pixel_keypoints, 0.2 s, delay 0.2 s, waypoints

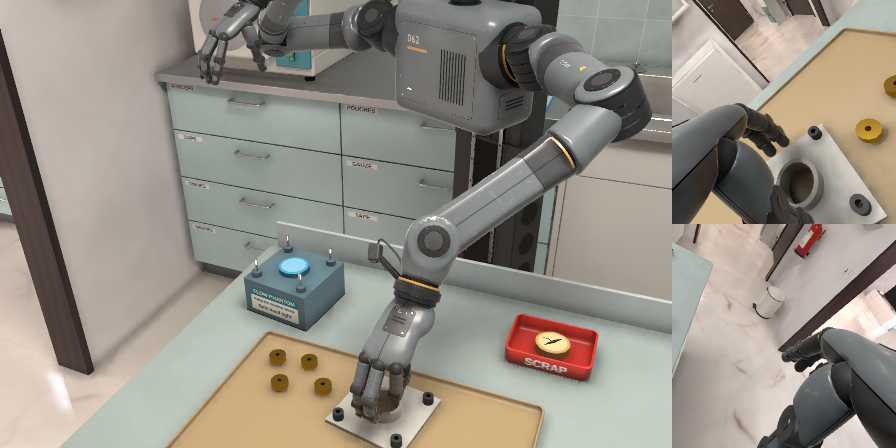R -202 -313 1363, 3 87 48, -78 32 -53, 96, tips 17 -13 122, 29 106 123, 6 107 125, -18 107 121. L 67 234 936, 3 87 49, 54 -43 72, 74, tips 17 -2 124, 28 -91 125, 6 -92 125, -13 -40 67. Base. Camera 1570, -3 -87 -49

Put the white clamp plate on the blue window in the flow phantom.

R395182499425263499376281500t500500500 L547662511561735505532787516t500491500i499510500m500509500r500500500 B500500500
